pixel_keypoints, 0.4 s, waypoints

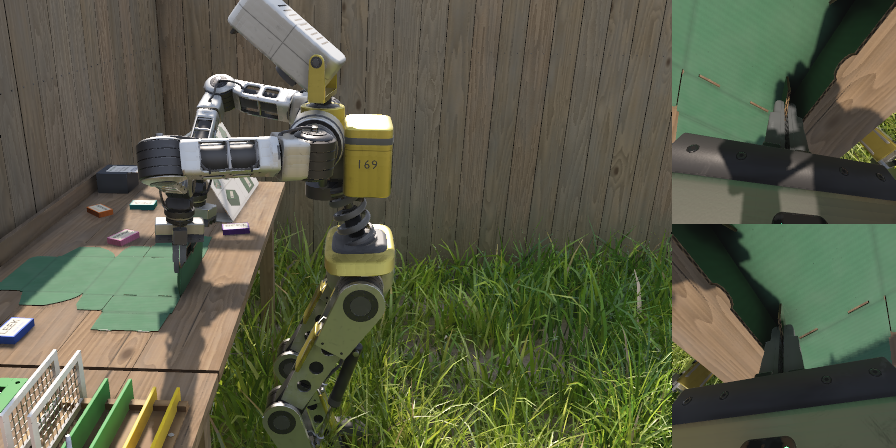R -377 59 1676, -10 93 35, -94 -20 26, 2. L -379 104 1543, -9 93 35, 96 -1 27, 2. Base. Camera 1483, 2 -94 -35

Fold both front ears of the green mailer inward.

R356467503356532502352530502 L341496498343565498337567498 B500500500
